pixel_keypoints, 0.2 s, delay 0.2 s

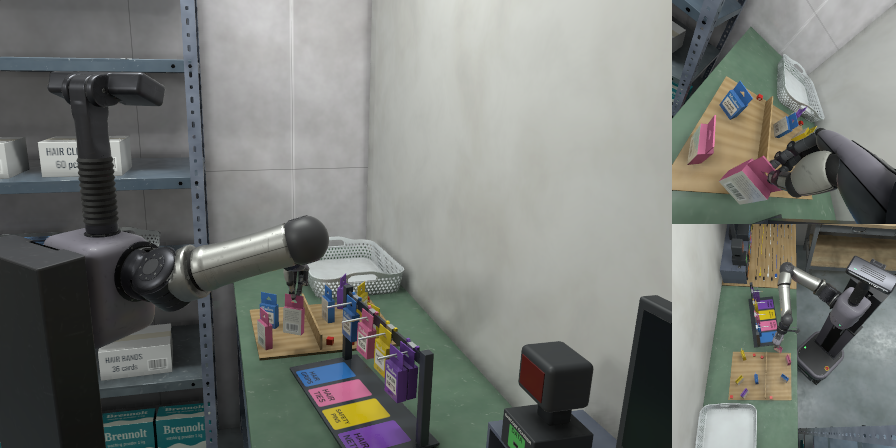R -108 183 1435, -1 97 25, 32 -23 92, 0, tips 13 33 105, 20 44 105, 5 44 105, -8 36 48. Base. Camera 721, 1 -97 -26

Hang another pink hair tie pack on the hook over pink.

R459545449461616451458612451t501508497i499497499m500497499r500500500 B500500500
